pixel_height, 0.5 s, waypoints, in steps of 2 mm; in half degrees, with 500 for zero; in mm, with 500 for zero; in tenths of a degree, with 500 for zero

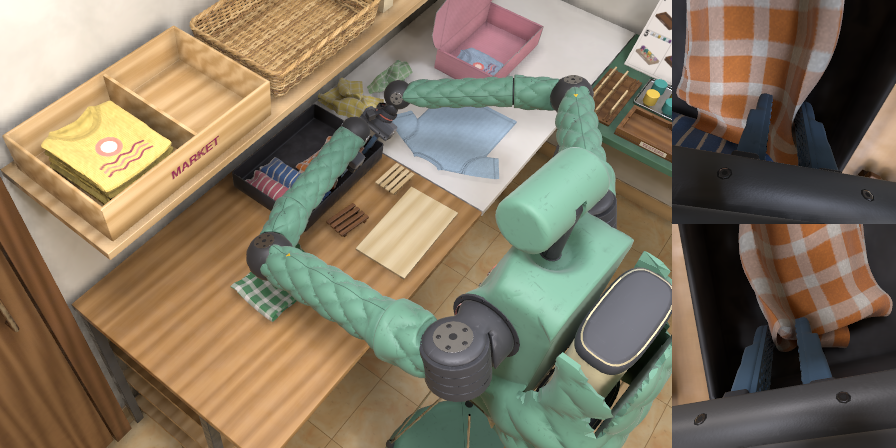R 140 1628 1551, -49 83 -27, -76 -26 59, 22. L 63 1628 1449, -20 97 16, 77 26 -59, 22. Base. Camera 2474, 3 80 61, 100 -4 0

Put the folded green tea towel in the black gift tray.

R374131458510504485500 L344159458496500496500 B500500500
